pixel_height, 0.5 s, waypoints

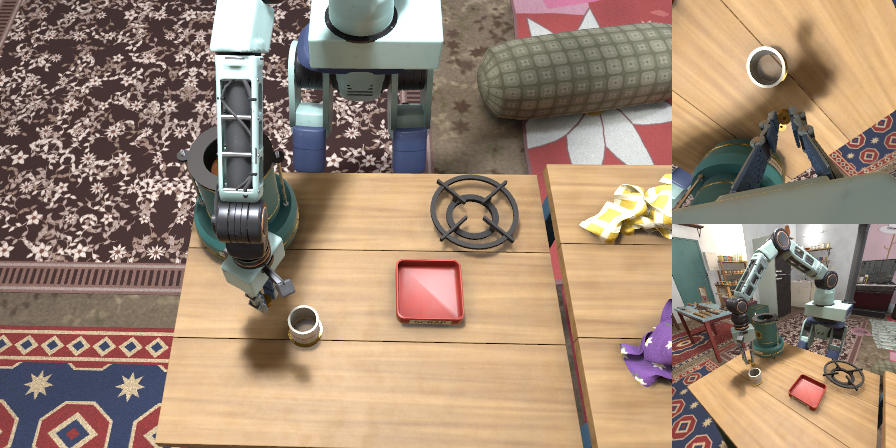R -159 1050 475, 0 100 1, -51 1 -86, 20. Base. Camera 1134, -2 86 52, 100 3 0

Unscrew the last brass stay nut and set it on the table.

R267308028499509500480 B500500500
